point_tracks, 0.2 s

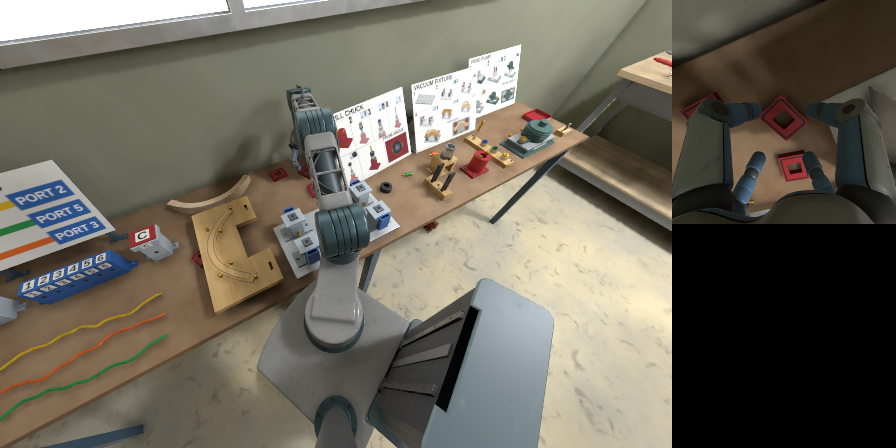R -131 -280 991, 0 57 82, 81 48 -33, 84, tips 0 -52 158, 52 0 158, 0 51 158, -51 0 158. Base. Head -55 55. Camera 1546, 0 -57 -82
0: (302.1, 135.3, 0.892)
1: (296.4, 155.2, 1.008)
2: (314.5, 164.2, 0.973)
3: (0.000, -0.052, 0.158)
4: (0.052, 0.000, 0.158)
5: (0.000, 0.051, 0.158)
6: (-0.051, 0.000, 0.158)
base: (0.000, 0.000, 0.000)
head: (-0.960, 0.963)

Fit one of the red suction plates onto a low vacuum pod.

0: (302.1, 137.5, 0.899)
1: (296.4, 156.9, 1.015)
2: (314.5, 166.0, 0.980)
3: (0.000, -0.051, 0.158)
